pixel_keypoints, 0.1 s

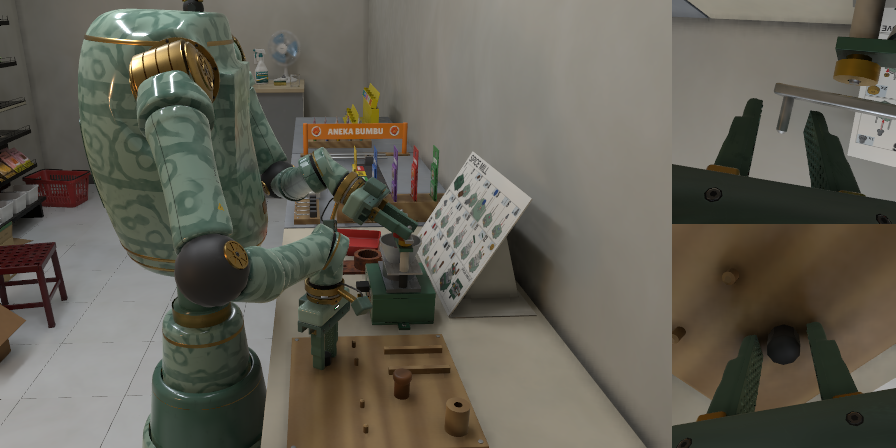R -20 241 1053, 0 94 34, -46 30 -83, 36. L 138 9 1108, 82 55 -16, 38 -32 87, 34. Base. Camera 1431, 0 -94 -34

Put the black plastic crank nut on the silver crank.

R488607500490691486485698514 L519455500572503487568508513
